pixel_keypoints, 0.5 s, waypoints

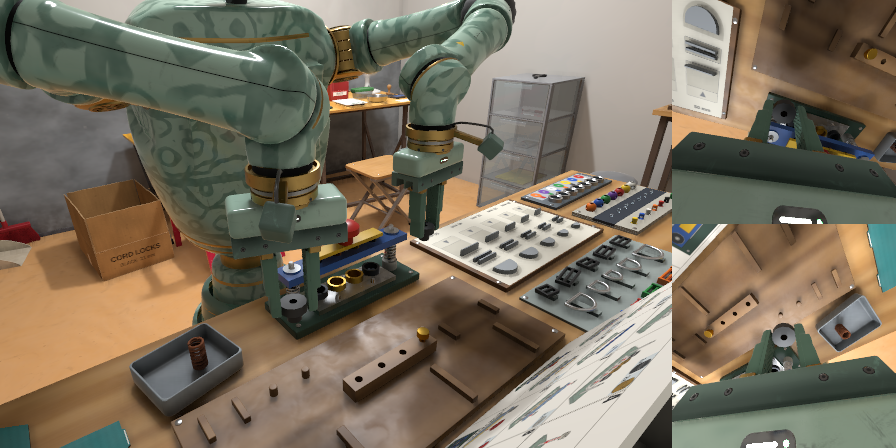R -46 82 453, 2 90 43, -96 14 -25, 28. L 136 2 643, 3 91 42, -72 31 -62, 29. Base. Camera 1199, -2 -90 -43

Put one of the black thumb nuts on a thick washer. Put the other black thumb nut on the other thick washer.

R446395629460535613445542618 L558351564553464573558459549 B500500500
